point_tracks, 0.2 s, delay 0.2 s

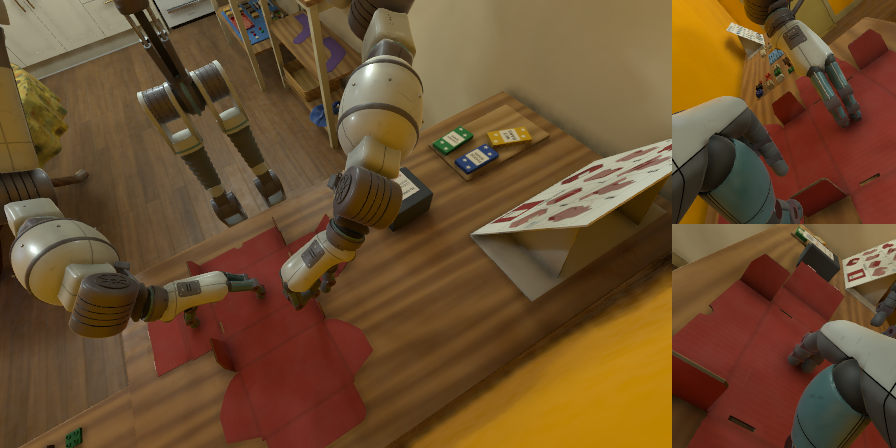R -256 191 711, 15 56 82, 89 -44 13, 119, tips 18 -22 147, 29 137 149, 6 137 147. L -45 140 613, 8 64 77, 85 -45 29, 17, tips 22 -32 153, 23 -84 154, 9 -54 92. Base. Camera 688, -11 -51 -85
0: (199.9, 284.1, 0.613)
1: (198.2, 318.2, 0.702)
2: (253.6, 290.2, 0.721)
3: (0.018, -0.022, 0.147)
4: (0.029, 0.137, 0.149)
5: (0.006, 0.137, 0.147)
10: (303.6, 259.8, 0.522)
11: (320.7, 287.4, 0.619)
12: (305.0, 296.7, 0.608)
13: (0.022, -0.032, 0.153)
14: (0.023, -0.084, 0.154)
15: (0.009, -0.054, 0.092)
base: (0.000, 0.000, 0.000)

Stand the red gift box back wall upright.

0: (205.4, 286.9, 0.631)
1: (201.8, 319.4, 0.719)
2: (256.2, 292.4, 0.740)
3: (0.021, -0.014, 0.149)
4: (0.030, 0.133, 0.150)
5: (0.005, 0.137, 0.149)
10: (305.3, 263.8, 0.527)
11: (322.4, 289.9, 0.625)
12: (306.4, 299.6, 0.614)
13: (0.022, -0.031, 0.153)
14: (0.023, -0.086, 0.154)
15: (0.009, -0.054, 0.093)
